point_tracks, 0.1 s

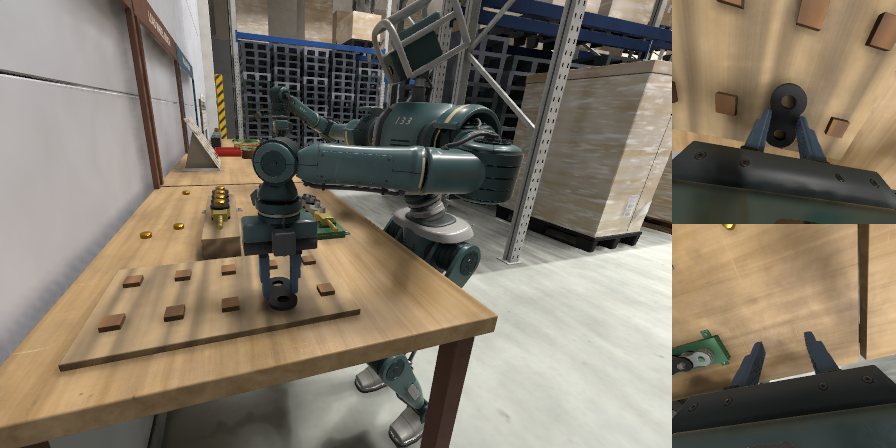R -219 -284 1205, -4 95 32, -28 -32 91, 55. L -93 104 508, -5 94 34, 94 -7 34, 35. Base. Camera 307, 4 -94 -33
0: (279.2, 119.2, 1.166)
1: (280.8, 152.3, 1.171)
2: (278.7, 150.3, 1.239)
10: (278.4, 217.4, 0.467)
11: (295.5, 283.2, 0.517)
12: (262.5, 287.9, 0.498)
base: (0.000, 0.000, 0.000)

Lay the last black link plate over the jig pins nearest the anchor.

0: (279.3, 119.3, 1.166)
1: (280.9, 152.3, 1.171)
2: (278.7, 150.3, 1.239)
10: (278.5, 217.5, 0.467)
11: (285.3, 284.7, 0.511)
12: (273.3, 286.4, 0.504)
